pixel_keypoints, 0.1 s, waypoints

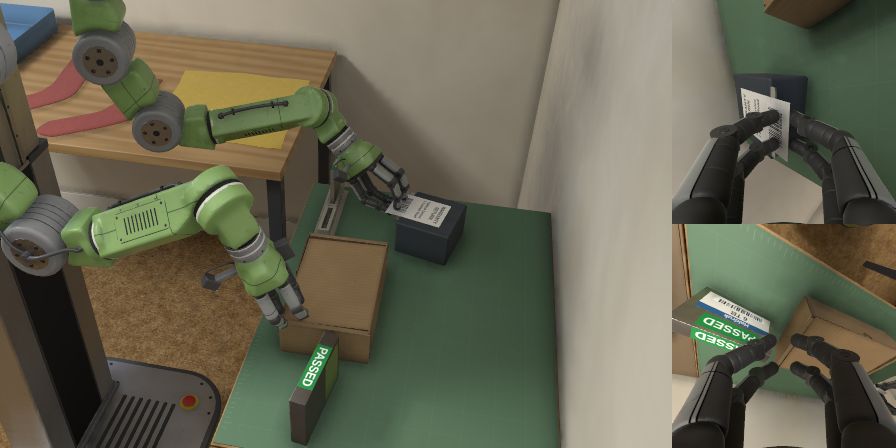R -73 136 1165, 35 67 65, -25 -60 76, 15, tips 19 -15 147, 18 15 147, -18 15 146, -18 -15 147. L 120 -45 1499, 65 74 18, -62 38 68, 7, tips 18 10 147, 18 -13 146, -18 -13 146, -18 13 146. Base. Camera 978, 1 -78 -63

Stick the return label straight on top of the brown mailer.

R422554500457639499451613502t500500500i500500500m500500500r500500500 L519401500554469499560463502t500496500i500502500m500502500r500495500 B500500500
